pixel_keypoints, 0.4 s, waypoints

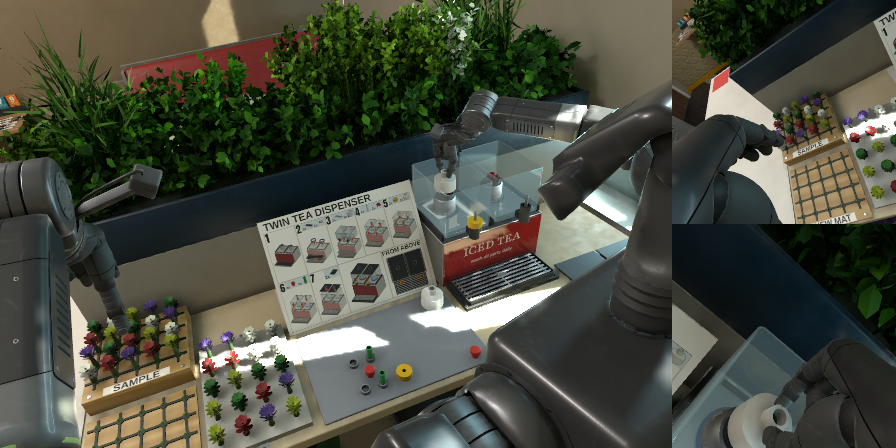R 287 -141 1180, 12 80 59, -40 -50 77, 8, tips 15 30 124, 15 61 125, 7 45 63, -10 43 56, -22 42 51. L -280 91 564, 13 82 56, 51 43 -74, 96, tips 15 12 123, 21 -106 124, 4 -106 125, -13 -107 122, -28 -104 102. Base. Camera 1670, -13 -82 -56

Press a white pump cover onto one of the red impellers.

R608358501609423504605419498t502520493i504482492r499500500l500500501 L235489500286647500273571500 B500500500
